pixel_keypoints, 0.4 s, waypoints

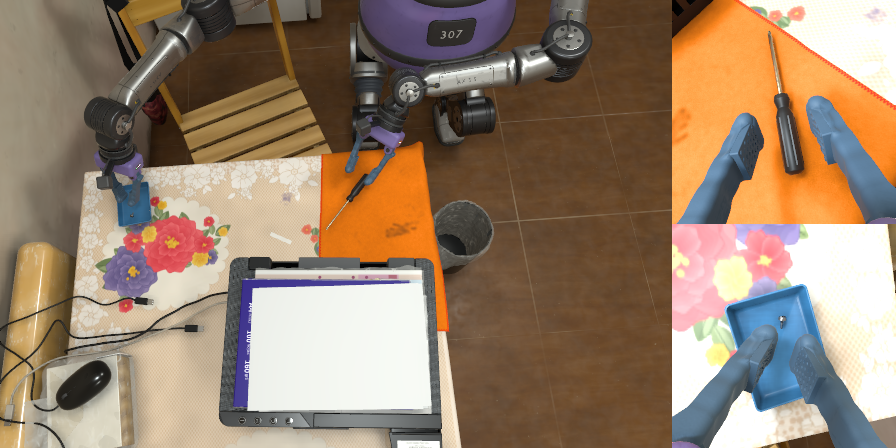R -462 -60 1172, -12 69 72, -95 -30 13, 12. L 55 -115 1176, -43 79 44, -81 -55 20, 35. Camera 1142, -2 -32 -95

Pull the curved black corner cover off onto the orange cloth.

R287394498301461498288455498 L552348496516408497538430496
